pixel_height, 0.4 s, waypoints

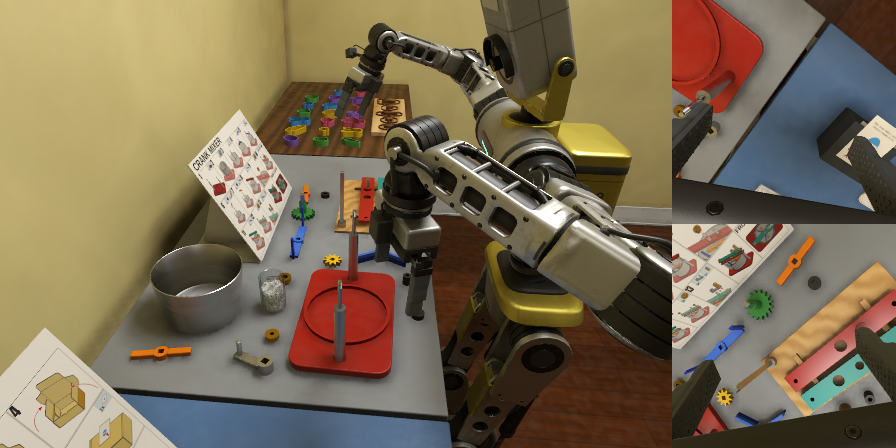R 41 406 1280, -38 93 3, 55 20 81, 110. L 88 418 542, -4 100 4, 28 5 -96, 110. Base. Camera 705, 0 52 86, 100 0 0

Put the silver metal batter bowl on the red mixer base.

R350111299 L383307241501485500500 B500500500
